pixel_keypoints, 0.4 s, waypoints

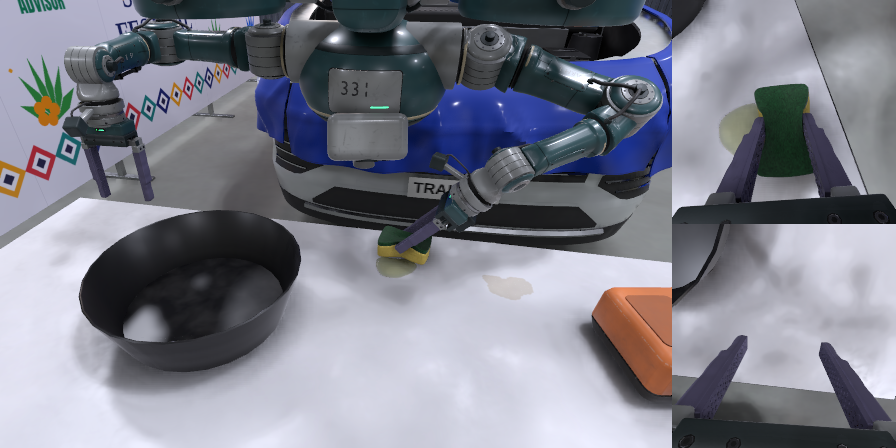R -401 -61 773, -1 86 50, -99 -9 13, 80. L 133 30 777, -62 51 60, 35 -50 79, 39. Camera 1221, 0 -85 -53

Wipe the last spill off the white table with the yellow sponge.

R274360500 L614494464567531465560556469
